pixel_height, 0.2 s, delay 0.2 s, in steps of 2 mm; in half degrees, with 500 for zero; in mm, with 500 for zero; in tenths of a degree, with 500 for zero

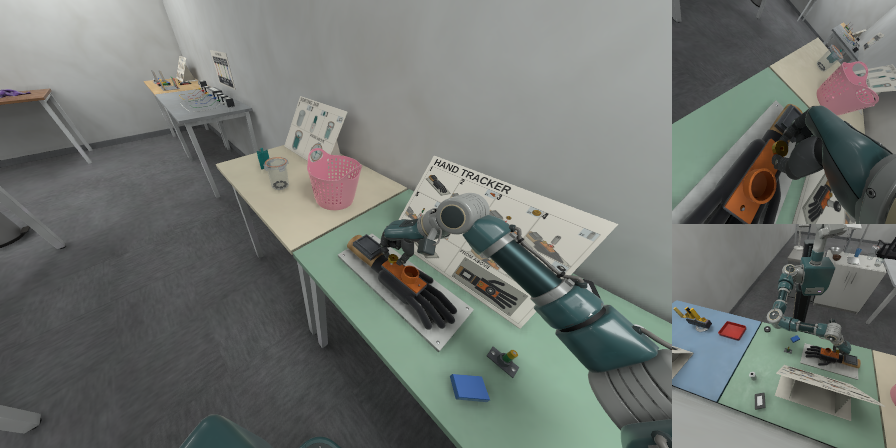R 151 461 390, 1 100 0, -75 1 66, 10, tips 15 29 124, 15 63 125, 7 45 63, -10 43 56, -22 42 50. Base. Camera 1346, 0 66 75, 100 0 0

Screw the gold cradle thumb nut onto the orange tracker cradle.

R392257441500500500490t501515496i502487496m500500500r500499500l501499501 B500500500
